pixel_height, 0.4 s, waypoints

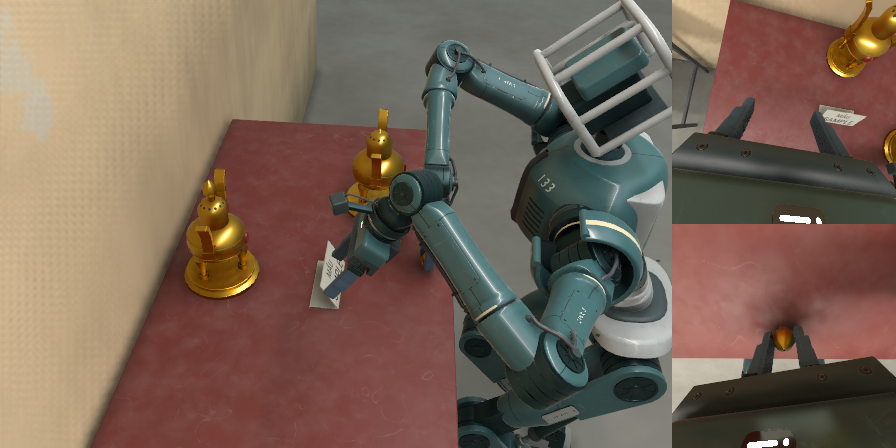R 196 994 1072, 0 100 0, -13 0 99, 28. L 1 760 791, -55 83 7, 14 0 99, 78. Base. Camera 1021, 0 64 77, 100 0 0

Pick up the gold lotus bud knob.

R426254040500500500472 L337262271501500502500 B500500500
